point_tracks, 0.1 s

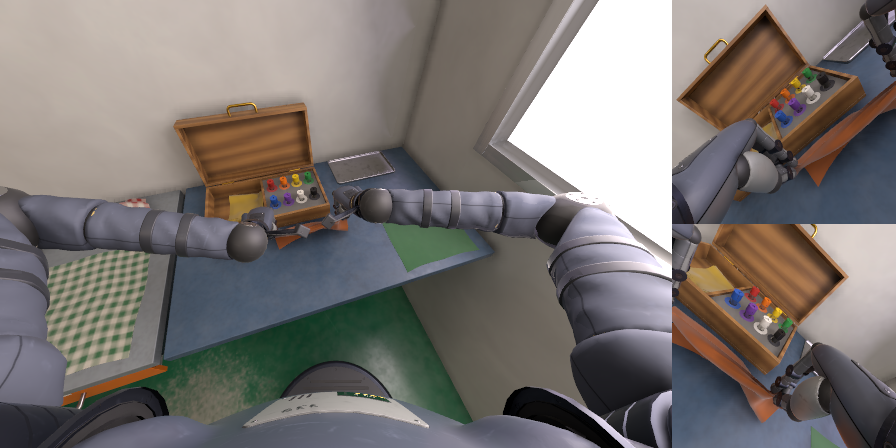R 14 -29 670, -7 45 89, -43 -82 39, 0, tips 14 38 124, 24 48 125, 7 51 125, -10 43 56, -22 42 51. L -180 25 628, -7 45 89, 18 88 -43, 0, tips 16 -39 125, 25 -50 126, 5 -43 121, -10 -43 56, -22 -42 51. Base. Head 0 52. Camera 592, 0 -62 -78
0: (343.8, 189.8, 0.563)
1: (341.3, 216.0, 0.666)
2: (338.3, 210.6, 0.674)
3: (0.014, 0.038, 0.124)
4: (0.024, 0.048, 0.125)
5: (0.007, 0.051, 0.125)
6: (-0.010, 0.043, 0.056)
7: (-0.022, 0.042, 0.051)
10: (261.2, 210.8, 0.521)
11: (271.2, 235.2, 0.624)
12: (270.7, 228.8, 0.633)
13: (0.016, -0.039, 0.125)
14: (0.025, -0.050, 0.126)
15: (0.005, -0.043, 0.121)
16: (-0.010, -0.043, 0.056)
17: (-0.022, -0.042, 0.051)
base: (0.000, 0.000, 0.000)
head: (-0.001, 0.901)

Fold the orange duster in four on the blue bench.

0: (347.6, 202.7, 0.559)
1: (343.4, 224.2, 0.666)
2: (340.5, 218.5, 0.672)
3: (0.020, 0.077, 0.102)
4: (0.017, 0.029, 0.115)
5: (0.004, 0.033, 0.114)
7: (-0.021, 0.042, 0.051)
10: (265.0, 224.8, 0.518)
11: (273.5, 244.1, 0.625)
12: (273.0, 237.3, 0.632)
13: (0.021, -0.081, 0.102)
14: (0.017, -0.029, 0.116)
15: (0.004, -0.033, 0.114)
17: (-0.021, -0.042, 0.051)
